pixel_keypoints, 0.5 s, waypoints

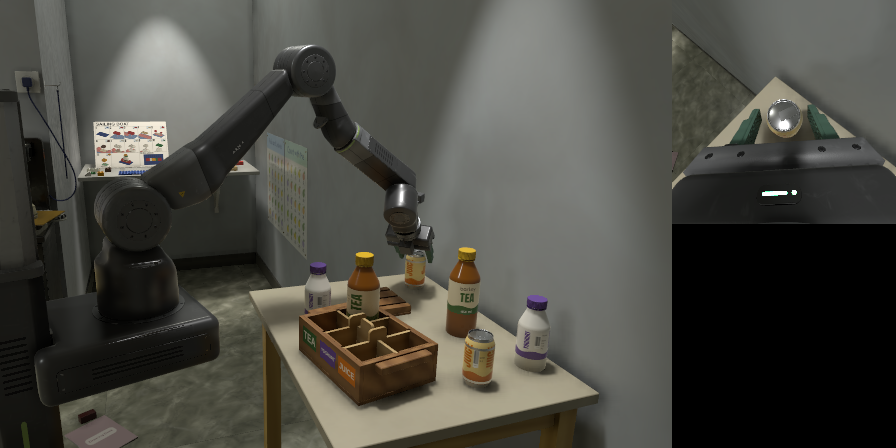R 211 83 1416, 27 56 78, 90 13 -41, 67. Base. Camera 525, 2 -97 -25

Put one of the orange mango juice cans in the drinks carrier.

R571496494567532492591537497
